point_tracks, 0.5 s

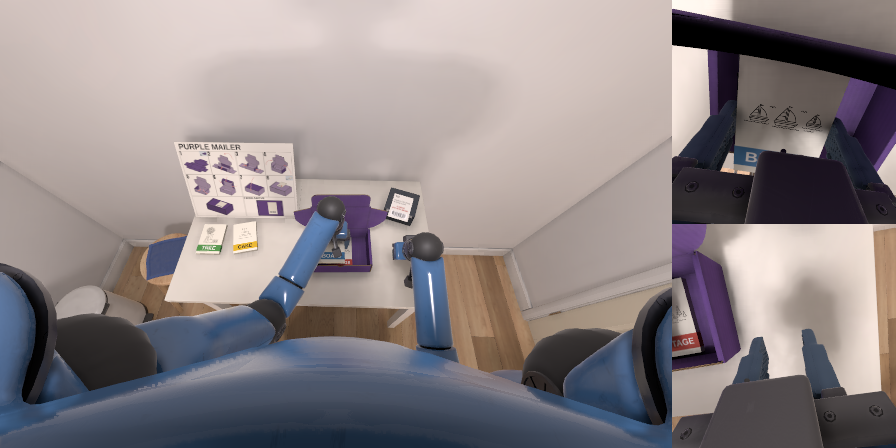R 215 96 832, 0 17 98, 100 0 0, 36. L -14 69 885, -1 48 88, 100 0 1, 88. Base. Camera 1699, 0 -50 -86
0: (412.0, 249.8, 0.714)
1: (392.4, 252.4, 0.832)
2: (409.7, 252.4, 0.832)
10: (330.6, 226.8, 0.780)
11: (346.4, 242.9, 0.885)
12: (315.2, 242.8, 0.885)
base: (0.000, 0.000, 0.000)

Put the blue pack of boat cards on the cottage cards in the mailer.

10: (339.9, 225.1, 0.784)
11: (354.2, 241.3, 0.889)
12: (324.3, 241.2, 0.889)
